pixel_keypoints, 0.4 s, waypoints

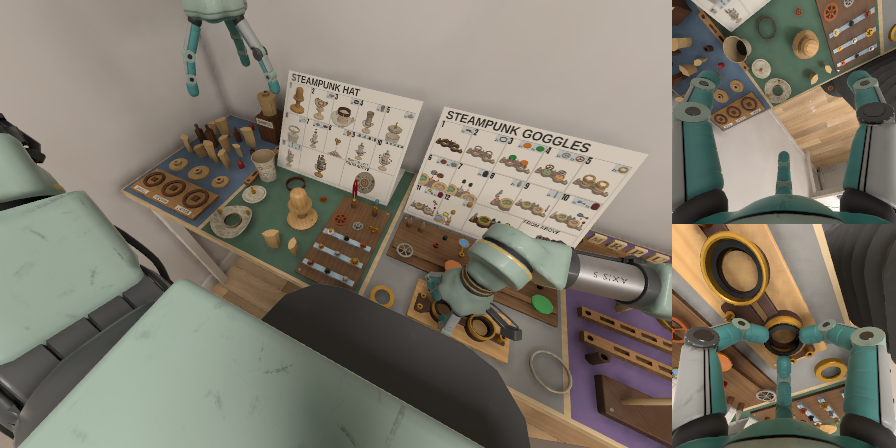R 241 186 536, 0 60 80, -100 2 -2, 37, tips 0 -27 133, 23 14 133, -23 13 132. L -184 -276 456, 0 60 80, 90 36 -27, 142, tips 0 82 147, 71 -41 147, -71 -41 147. Base. Head 26 53. Camera 1386, 0 -59 -80

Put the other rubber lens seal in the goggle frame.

R631593500622624500594625500t500496500i503502500m497502500 L375151500437293500369268500 B500500500
